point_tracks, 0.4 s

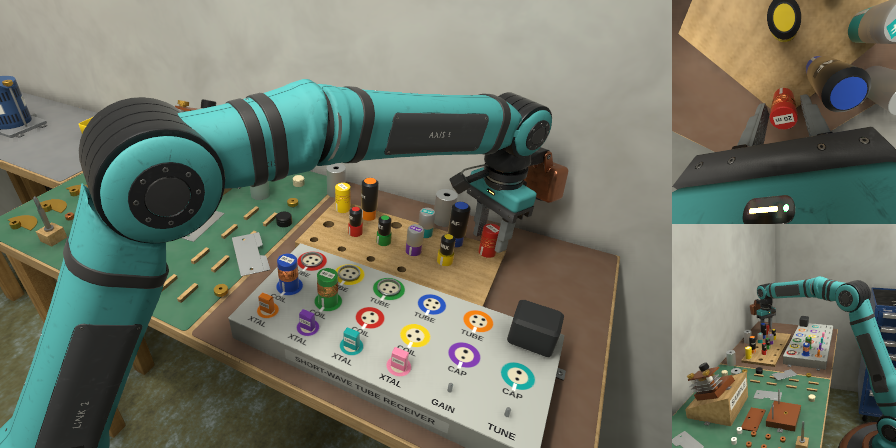R 285 24 884, 1 80 59, -49 -51 70, 46. Camera 598, -1 -81 -59
0: (502.0, 180.3, 0.813)
1: (502.5, 245.6, 0.861)
2: (477.0, 226.8, 0.907)

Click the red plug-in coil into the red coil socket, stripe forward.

0: (502.2, 180.1, 0.812)
1: (497.4, 241.7, 0.869)
2: (481.7, 230.1, 0.898)
